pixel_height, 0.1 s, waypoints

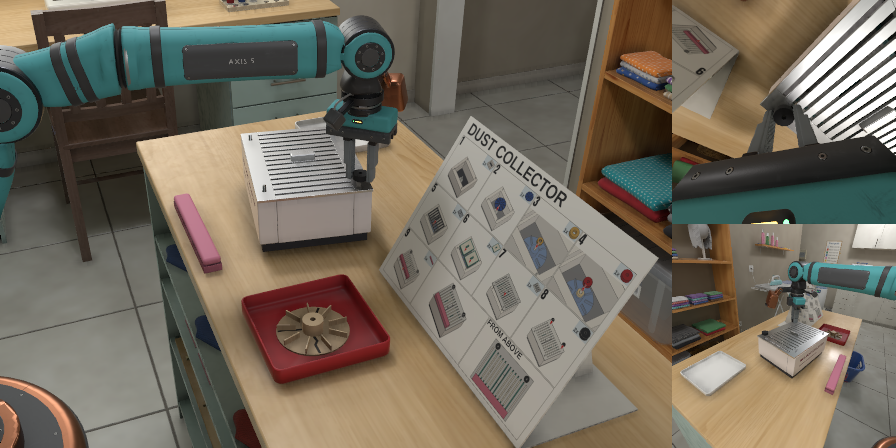R 46 642 1177, 0 100 0, -94 0 35, 26. Camera 775, 0 54 84, 100 -1 0

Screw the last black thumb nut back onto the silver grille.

R359172133500589500474
